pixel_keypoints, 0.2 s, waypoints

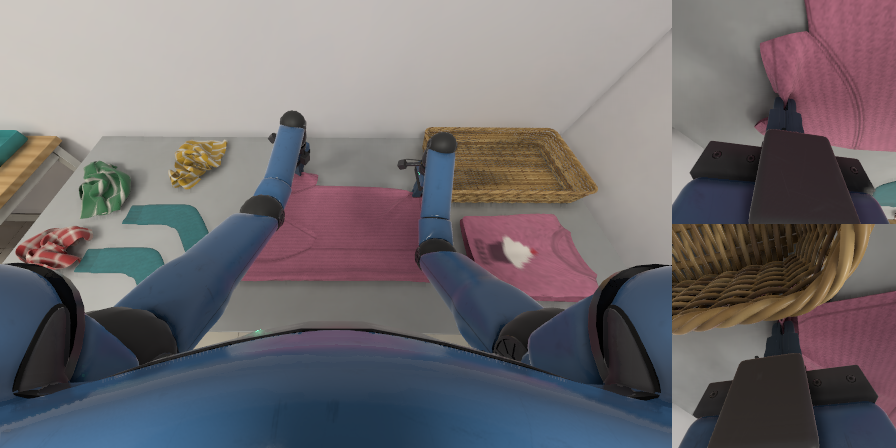R 299 -117 834, -1 47 88, -1 88 -47, 4. L -145 -208 878, -7 42 91, -53 75 -39, 4. Base. Head 0 60. Camera 1486, 0 -50 -87

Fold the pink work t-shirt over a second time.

R593420478579445487581458483 L459387462461420472462417467 B500500500
